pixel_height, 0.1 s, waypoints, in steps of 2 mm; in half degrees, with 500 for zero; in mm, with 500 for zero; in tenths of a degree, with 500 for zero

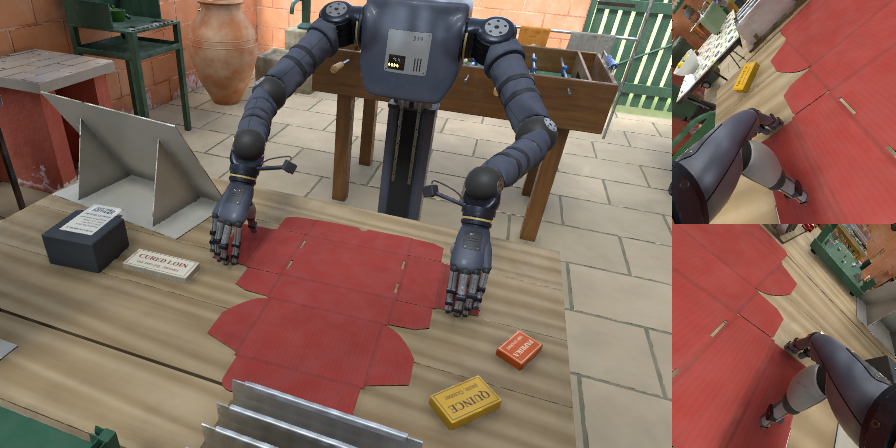R -179 623 920, 2 100 9, -28 9 -96, 96, tips 15 -12 123, 21 106 124, 4 110 124, -13 107 122, -28 104 102. L 275 623 788, 2 100 8, 28 -9 96, 96, tips 15 12 123, 21 -106 124, 4 -110 124, -13 -107 122, -28 -104 102. Base. Camera 1422, 3 52 85, 100 -5 0

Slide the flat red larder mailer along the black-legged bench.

R249233399501500500500t500500500i500500500m500494502r500500500 L454276399501500500500m500506502 B500500500
